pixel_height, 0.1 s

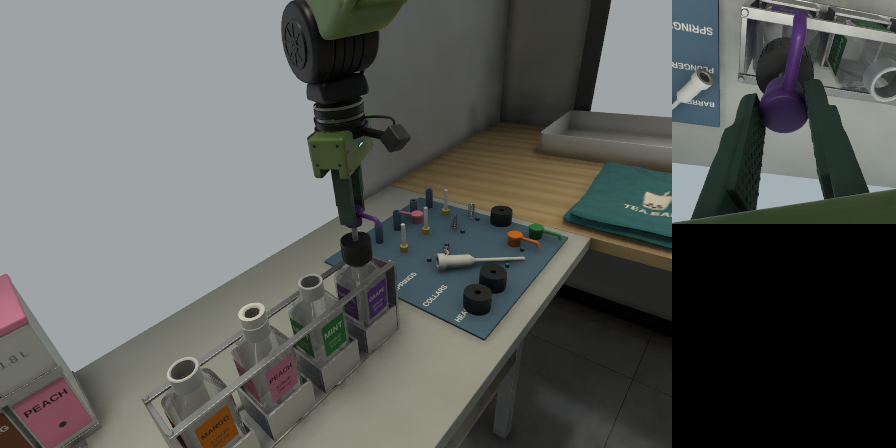R -10 278 506, 1 100 0, -36 0 -93, 28. Base. Camera 500, -6 49 87, 99 13 0

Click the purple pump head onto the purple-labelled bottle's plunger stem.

R352218221500500500515 B500500500
